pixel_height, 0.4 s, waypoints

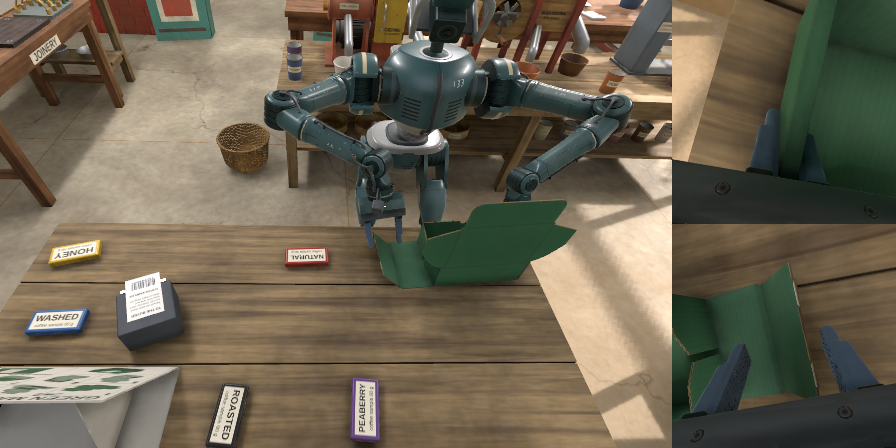R 161 727 621, 18 91 -37, -98 15 -10, 64. L 529 803 663, 4 93 -37, -99 0 -12, 9. Base. Camera 828, 3 73 68, 100 -5 0

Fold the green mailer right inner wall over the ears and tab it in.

R352252057501500518500 L503253005500501501491 B500500500
